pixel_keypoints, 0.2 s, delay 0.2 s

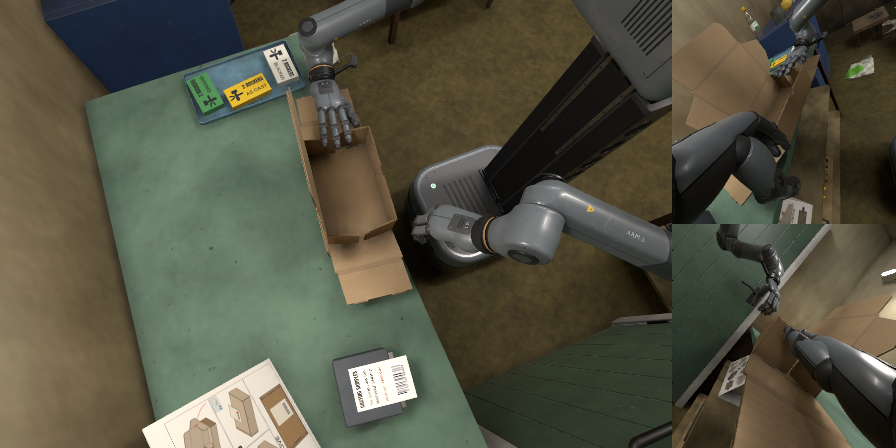R 4 -219 965, 11 84 53, 12 52 -85, 28, tips 58 103 74, 33 143 96, 6 153 102, -22 144 97. L 215 17 777, 6 31 95, 87 45 -20, 40, tips 17 -18 123, 26 -75 125, 6 -75 124, -15 -75 121. Base. Camera 1657, -1 -29 -96

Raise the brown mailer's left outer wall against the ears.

R495301512500368512502377520t500500500i499494507m500500500r502484514 L653574564633588569608560547t500500500i500500500r500499500 B500500500
